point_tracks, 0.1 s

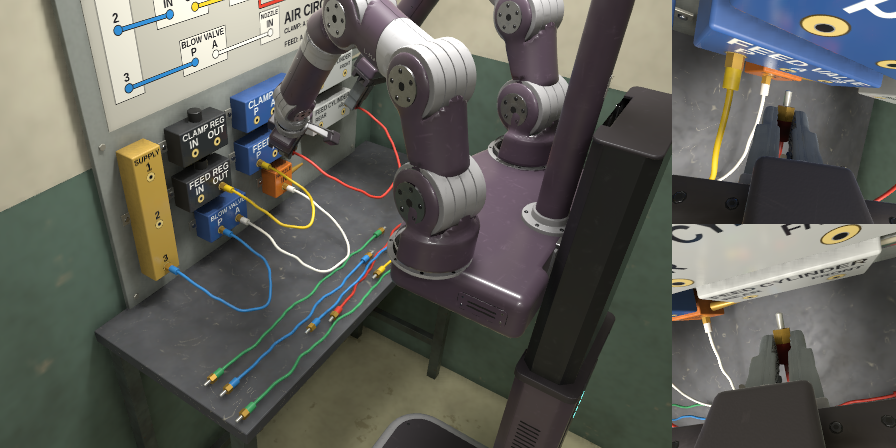R 43 -298 1458, -47 65 60, 56 -30 77, 13. L -105 -165 1309, -12 28 95, 50 -81 31, 13. Base. Camera 1693, 3 -81 -59
0: (377.7, 61.6, 1.386)
1: (348.9, 102.4, 1.445)
2: (356.1, 100.4, 1.470)
10: (290.3, 123.7, 1.195)
11: (291.3, 142.1, 1.314)
12: (283.4, 153.7, 1.304)
base: (0.000, 0.000, 0.000)

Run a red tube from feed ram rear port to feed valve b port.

0: (377.9, 61.3, 1.387)
1: (350.1, 101.6, 1.450)
2: (354.5, 100.4, 1.466)
10: (290.9, 122.7, 1.198)
11: (290.7, 143.1, 1.315)
12: (285.9, 150.1, 1.309)
